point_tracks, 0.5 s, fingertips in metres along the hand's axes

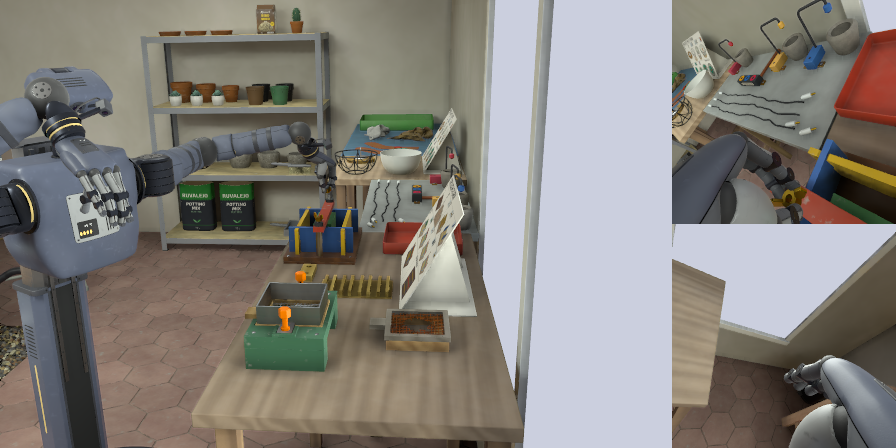R -407 -21 1173, 2 96 29, 81 15 -56, 96, tips 15 -12 123, 21 106 124, 4 106 125, -13 107 122, -28 104 102. L -31 -119 2210, 2 96 29, -65 23 -72, 8, tips 17 -34 124, 25 -57 126, 6 -57 125, -10 -43 56, -22 -41 51. Base. Camera 704, -2 -96 -29
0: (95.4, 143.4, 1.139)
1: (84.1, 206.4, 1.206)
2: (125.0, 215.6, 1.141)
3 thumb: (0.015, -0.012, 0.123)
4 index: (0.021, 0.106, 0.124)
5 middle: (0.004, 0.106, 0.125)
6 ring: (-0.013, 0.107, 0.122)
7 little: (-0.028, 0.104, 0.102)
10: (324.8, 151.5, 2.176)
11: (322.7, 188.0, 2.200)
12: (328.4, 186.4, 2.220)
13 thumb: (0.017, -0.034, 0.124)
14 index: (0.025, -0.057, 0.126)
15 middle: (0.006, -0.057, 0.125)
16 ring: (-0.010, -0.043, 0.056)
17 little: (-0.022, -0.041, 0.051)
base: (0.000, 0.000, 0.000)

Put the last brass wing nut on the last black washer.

0: (95.2, 143.5, 1.138)
1: (83.9, 206.5, 1.206)
2: (124.8, 215.7, 1.141)
10: (327.1, 153.5, 2.238)
11: (326.3, 188.7, 2.266)
12: (329.8, 187.5, 2.281)
13 thumb: (0.018, -0.049, 0.120)
14 index: (0.022, -0.047, 0.123)
15 middle: (0.006, -0.051, 0.122)
16 ring: (-0.010, -0.044, 0.055)
17 little: (-0.021, -0.041, 0.052)
